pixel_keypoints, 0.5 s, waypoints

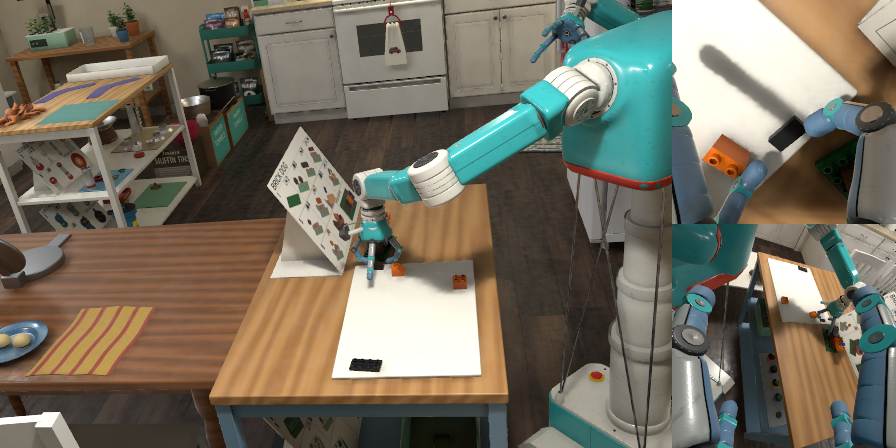R 578 -444 1802, -42 81 -40, -66 3 75, 126, tips 0 -73 123, 72 0 123, 0 72 123, -72 0 123. L 107 99 1757, 11 92 39, -96 0 28, 44, tips 0 29 111, 96 0 109, 0 -28 111, -96 0 108. Base. Camera 912, -14 -88 -45

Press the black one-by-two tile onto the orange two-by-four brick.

R733197500746235500695253500 L537499503531564502552564504t500500501i499500500m500500500r500500500 B500500500
